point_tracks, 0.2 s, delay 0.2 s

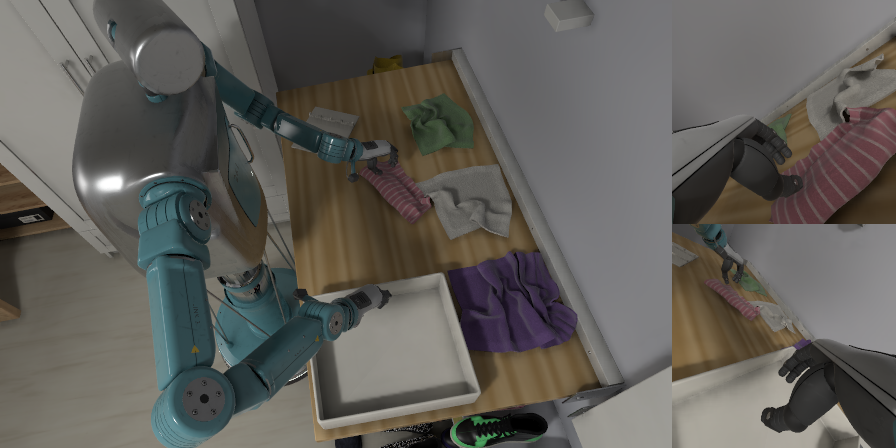R 67 195 1035, 10 45 89, 81 -56 20, 50, tips 15 14 124, 21 79 125, 4 80 125. L 148 -169 1357, 34 42 84, -81 58 3, 28, tips 15 -25 125, 21 -69 125, 4 -68 126. Base. Camera 1915, -11 -54 -84
0: (362.0, 292.1, 0.929)
1: (352.0, 317.9, 1.029)
2: (376.5, 299.5, 1.042)
3: (0.015, 0.014, 0.124)
4: (0.021, 0.079, 0.125)
5: (0.004, 0.080, 0.125)
10: (374.0, 143.2, 1.256)
11: (378.1, 170.9, 1.358)
12: (391.3, 161.5, 1.356)
13: (0.015, -0.025, 0.125)
14: (0.021, -0.069, 0.125)
15: (0.004, -0.068, 0.126)
base: (0.000, 0.000, 0.000)

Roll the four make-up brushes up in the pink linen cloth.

0: (362.0, 292.0, 0.929)
1: (351.9, 318.0, 1.029)
2: (376.6, 299.4, 1.042)
4: (0.021, 0.080, 0.125)
10: (368.8, 138.7, 1.247)
11: (376.7, 165.5, 1.349)
12: (390.1, 155.6, 1.342)
14: (0.021, -0.068, 0.126)
